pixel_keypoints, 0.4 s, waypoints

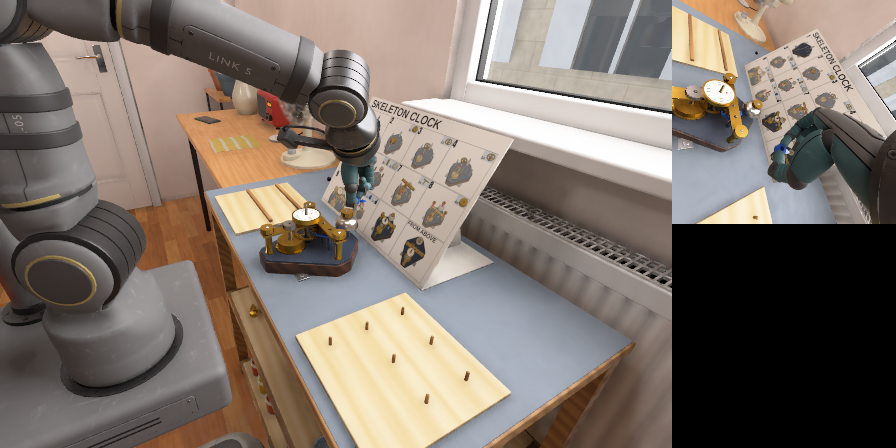R 35 -33 566, 0 87 50, 40 -45 79, 3, tips 15 27 90, 15 48 92, 5 37 58. Base. Camera 428, 1 -87 -50

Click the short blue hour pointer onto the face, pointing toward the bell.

R471335625472439616474434609t500503499i500498499m500500500
